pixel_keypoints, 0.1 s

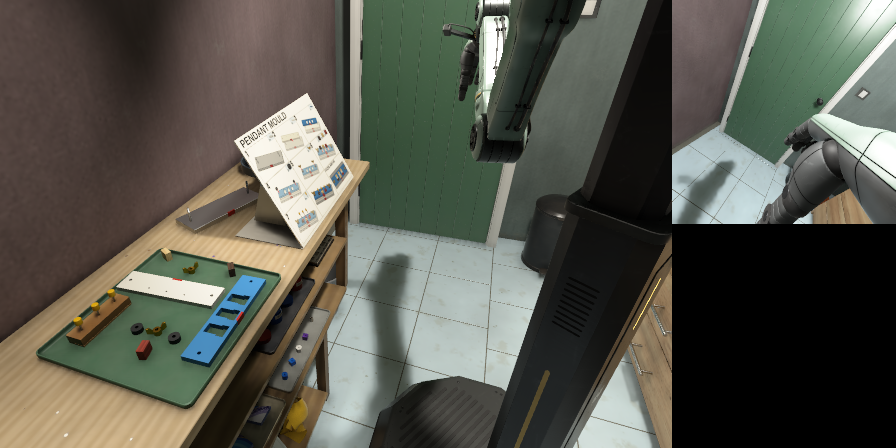R 379 -407 1195, -5 76 64, 31 -60 74, 115, tips 19 -13 148, 27 125 149, 5 126 150, -16 126 145. Base. Camera 585, -2 -84 -54

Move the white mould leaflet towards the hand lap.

R638230499625307500628283500 B501500505
